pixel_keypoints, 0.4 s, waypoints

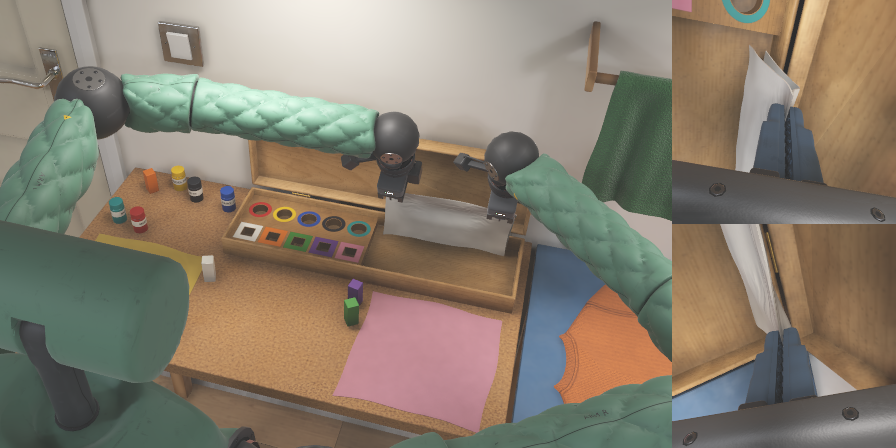R 314 -24 1445, 12 40 91, 26 -89 36, 2. L 123 -63 1487, 12 40 91, 26 -89 36, 2. Base. Camera 1882, 0 -74 -67

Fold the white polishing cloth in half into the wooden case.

R667454499660502500663490498 L556423500561461499558472500 B500500500
